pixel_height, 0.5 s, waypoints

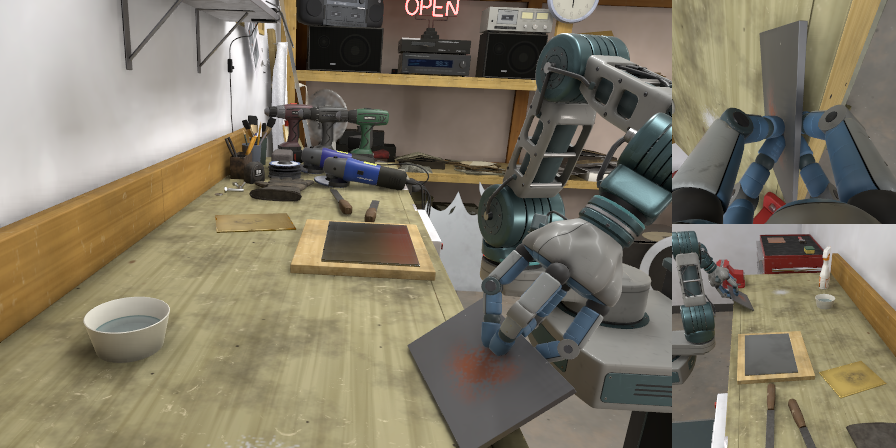R 199 275 492, -57 82 -8, 66 41 -63, 11, tips 0 -12 157, 18 0 158, 0 18 159, -11 0 154. Camera 337, 1 28 96, 100 -4 0

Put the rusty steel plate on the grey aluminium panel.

R493329079500500493489t500527480i455500464m500454464r535500472
